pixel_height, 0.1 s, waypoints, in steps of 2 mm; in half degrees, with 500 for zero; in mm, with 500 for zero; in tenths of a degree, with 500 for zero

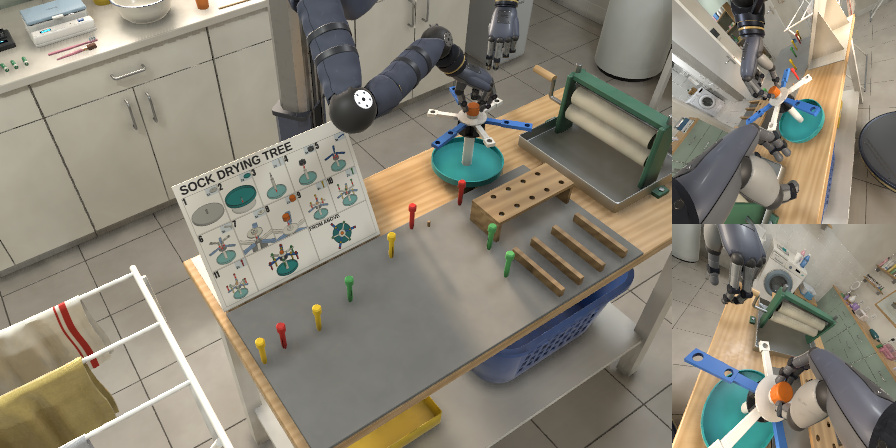R 291 924 1321, 1 100 1, 99 -1 11, 21, tips 9 30 123, 24 63 125, 6 69 125, -10 43 56, -22 42 51. L 377 923 1525, 0 100 0, 22 0 98, 35, tips 15 -22 124, 23 -72 125, 6 -72 125, -10 -40 66, -21 -39 60. Base. Camera 1984, -4 71 71, 100 5 0

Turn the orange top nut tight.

R471105530499502501487t501499500i500501500m500501500r500500500l500500500 L492059531500500501500t499499500i500500500m500500500r500500500l500500500 B500500500
